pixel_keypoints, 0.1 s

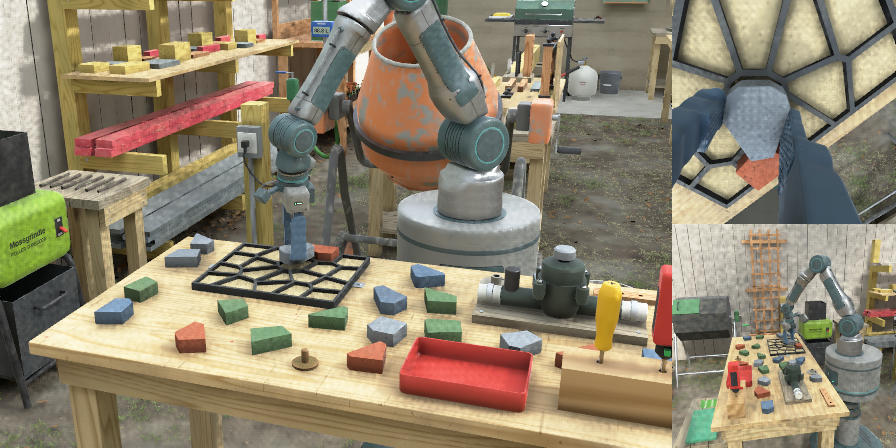R -94 41 1631, -3 88 47, -25 -46 85, 53. Base. Camera 625, -1 -95 -33

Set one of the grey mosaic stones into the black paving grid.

R456453500458538503452518497 B500500500
